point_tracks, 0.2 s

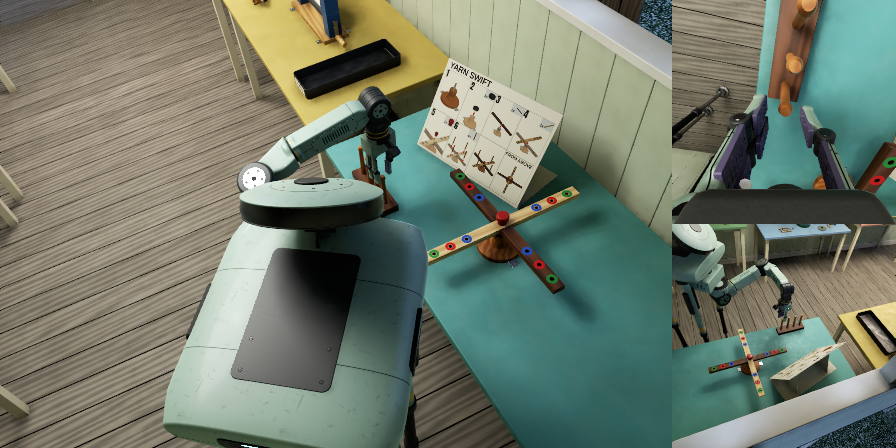R 132 -151 1643, 13 64 75, 82 -50 28, 36. Base. Camera 1317, -14 -64 -75
0: (377.4, 139.7, 1.552)
1: (372.8, 175.5, 1.635)
2: (388.2, 166.4, 1.651)
base: (0.000, 0.000, 0.000)

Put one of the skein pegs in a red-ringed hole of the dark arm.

0: (378.8, 150.0, 1.583)
1: (374.3, 184.7, 1.665)
2: (389.3, 175.6, 1.681)
